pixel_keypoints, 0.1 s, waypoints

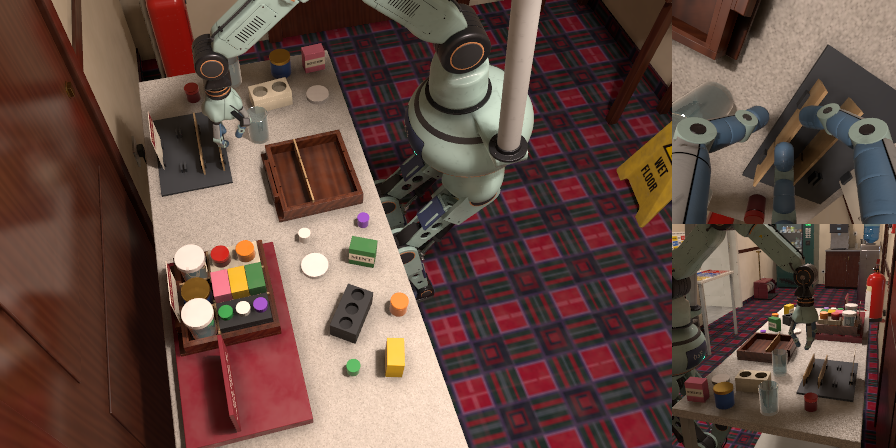R -267 -222 1542, 1 54 84, -97 21 -12, 30, tips 0 -23 147, 20 12 147, -20 12 146. Base. Camera 1260, 0 -55 -83

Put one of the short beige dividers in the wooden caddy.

R371311511391357511369364510t500500500i498500500m500500500 B499500500
